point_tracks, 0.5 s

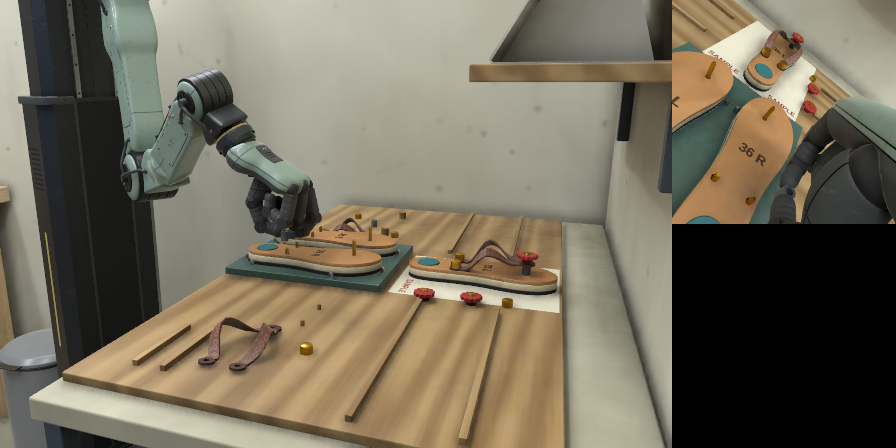R -85 26 967, 0 97 24, 94 9 -34, 0, tips 23 43 128, 24 70 130, 8 53 76, -13 51 68. Base. Camera 343, 0 -97 -25
0: (281.6, 165.6, 0.938)
1: (277.7, 238.1, 0.971)
2: (288.8, 239.2, 0.964)
3: (0.023, 0.043, 0.128)
4: (0.024, 0.070, 0.130)
5: (0.008, 0.053, 0.076)
6: (-0.013, 0.051, 0.068)
base: (0.000, 0.000, 0.000)

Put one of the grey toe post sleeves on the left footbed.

0: (343.5, 153.2, 0.998)
1: (338.4, 221.9, 1.031)
2: (349.2, 222.8, 1.024)
3: (0.023, 0.046, 0.127)
4: (0.025, 0.066, 0.129)
6: (-0.013, 0.050, 0.068)
